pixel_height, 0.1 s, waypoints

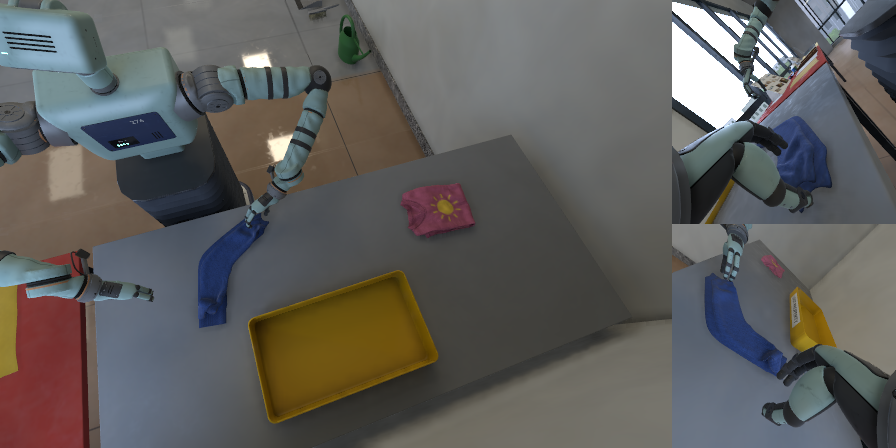R -491 866 150, 1 100 0, 99 -1 -12, 34, tips 12 16 104, 18 62 105, 4 63 105. L -223 962 420, -24 94 -24, 65 34 68, 59, tips 12 -3 105, 18 -75 105, 3 -76 105. Base. Camera 998, 4 92 39, 100 -4 0

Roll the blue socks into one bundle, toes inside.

R135293132500494500501t500500500i500499500m500500500 L257219027500501500501t500500500i500500500m500500500 B500499500
